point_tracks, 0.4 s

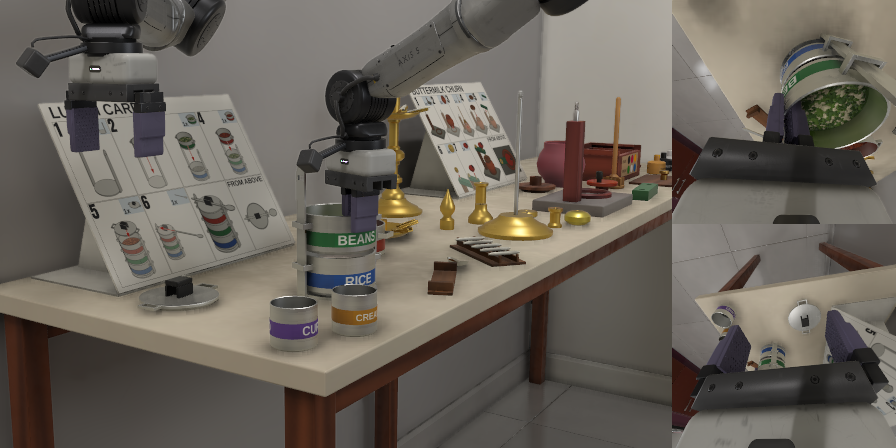R -259 -95 1036, 0 98 18, -85 -10 52, 94. L 33 -3 1224, 0 98 19, -60 -15 79, 6. Base. Camera 331, 0 -98 -18
0: (110.6, 38.2, 1.014)
1: (150.9, 145.1, 1.006)
2: (81.3, 140.0, 1.066)
10: (359.7, 134.7, 1.202)
11: (353.2, 219.8, 1.234)
12: (364.7, 222.6, 1.214)
base: (0.000, 0.000, 0.000)

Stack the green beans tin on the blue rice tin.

0: (110.5, 38.1, 1.014)
1: (150.8, 145.1, 1.006)
2: (81.2, 139.9, 1.066)
10: (360.4, 141.8, 1.203)
11: (348.9, 225.4, 1.244)
12: (369.3, 230.8, 1.208)
